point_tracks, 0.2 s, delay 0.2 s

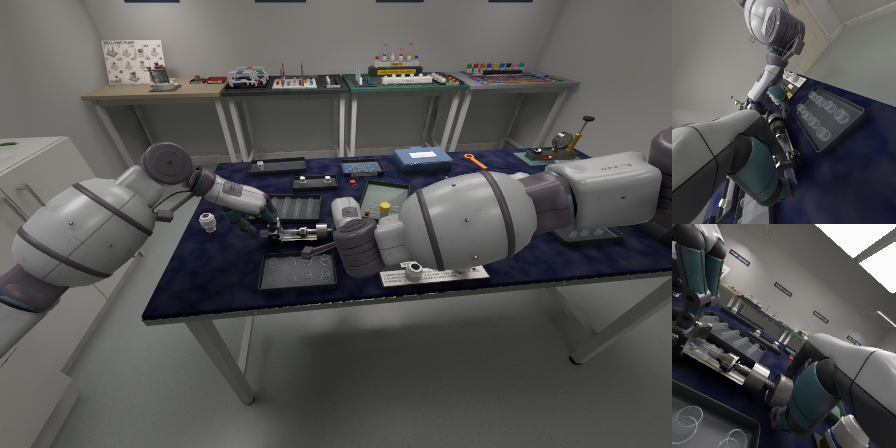R 17 16 712, -1 37 93, -3 -93 37, 30, tips 22 24 153, 22 95 154, 9 55 79. L -195 10 680, 11 55 83, -99 12 6, 17, tips 21 -32 153, 23 -84 155, 9 -55 93. Base. Head -1 40. Camera 506, 0 -77 -64
0: (342.8, 210.7, 0.601)
1: (341.4, 237.6, 0.703)
2: (340.7, 220.4, 0.721)
3: (0.022, 0.024, 0.153)
4: (0.022, 0.095, 0.154)
5: (0.009, 0.055, 0.079)
10: (241.4, 198.0, 0.581)
11: (253.4, 227.8, 0.681)
12: (267.2, 226.2, 0.679)
13: (0.021, -0.032, 0.153)
14: (0.023, -0.084, 0.155)
15: (0.009, -0.055, 0.093)
base: (0.000, 0.000, 0.000)
head: (-0.023, 0.703)

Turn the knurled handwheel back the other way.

0: (341.4, 193.9, 0.643)
1: (341.5, 236.6, 0.702)
2: (340.6, 222.3, 0.744)
3: (0.022, 0.018, 0.153)
4: (0.022, 0.097, 0.154)
10: (244.9, 204.3, 0.598)
11: (254.7, 233.1, 0.696)
12: (267.5, 232.0, 0.695)
13: (0.021, -0.031, 0.153)
14: (0.025, -0.079, 0.155)
head: (-0.026, 0.704)
